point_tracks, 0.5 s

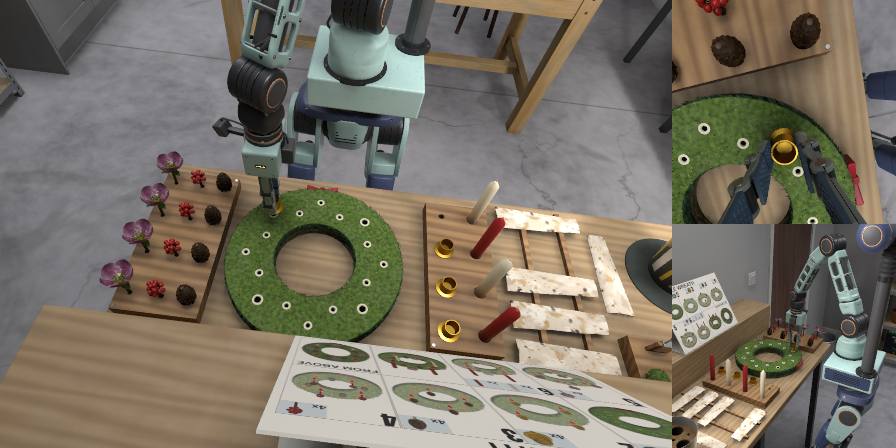R -134 -53 812, -7 55 83, 7 -83 55, 29. Base. Camera 716, 7 -55 -83
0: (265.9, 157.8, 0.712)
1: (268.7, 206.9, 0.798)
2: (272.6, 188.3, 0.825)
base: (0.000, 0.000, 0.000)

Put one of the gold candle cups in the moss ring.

0: (267.4, 166.5, 0.731)
1: (270.2, 212.5, 0.820)
2: (273.5, 196.3, 0.843)
